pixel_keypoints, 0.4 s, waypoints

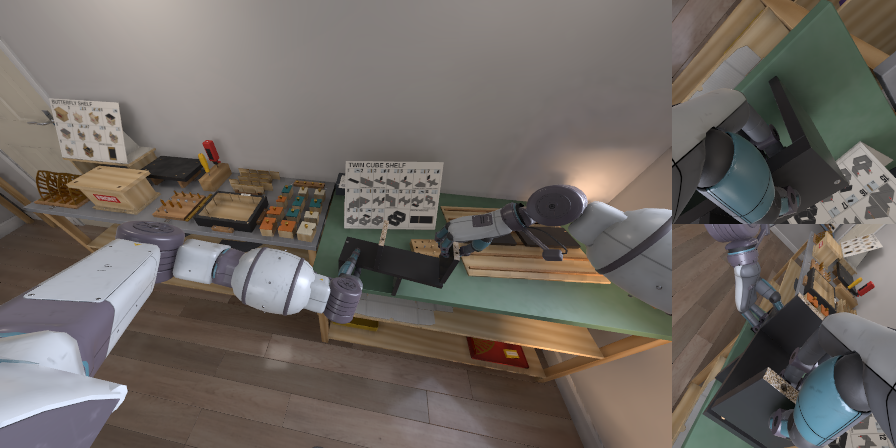R 334 79 643, 3 57 82, -96 -21 19, 8, tips 21 42 153, 30 70 154, 6 70 154. L 72 114 780, 35 -66 66, -1 -71 -71, 9, tips 22 -40 153, 30 -69 154, 6 -69 153. Base. Camera 755, 0 -71 -71

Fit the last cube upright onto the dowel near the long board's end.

R632510516617544515609542512t504538483i499475489m501484492 L508592503520546508519551498t504458481i498523489m501514493 B500500500
